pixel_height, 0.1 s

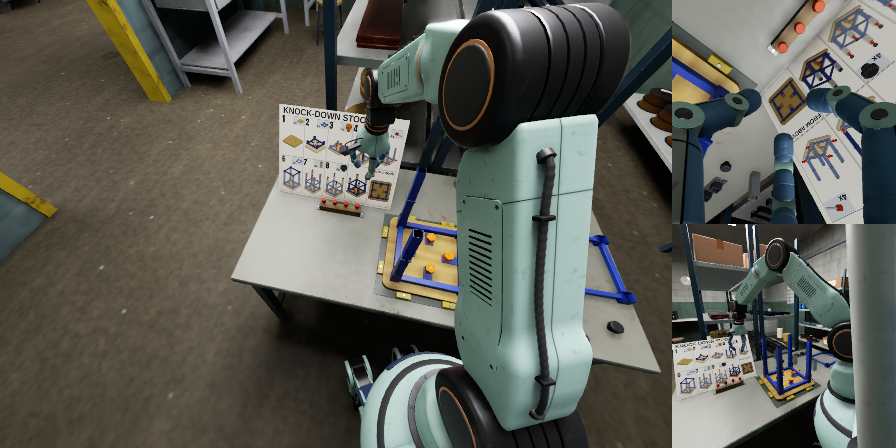R 93 531 548, -4 99 9, -1 -9 100, 42, tips 0 -29 146, 25 14 147, -25 14 146. Base. Camera 783, 0 84 55, 100 0 0

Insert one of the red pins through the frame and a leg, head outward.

R353175209505491501501t500500500i500500499m500500500 B500500500
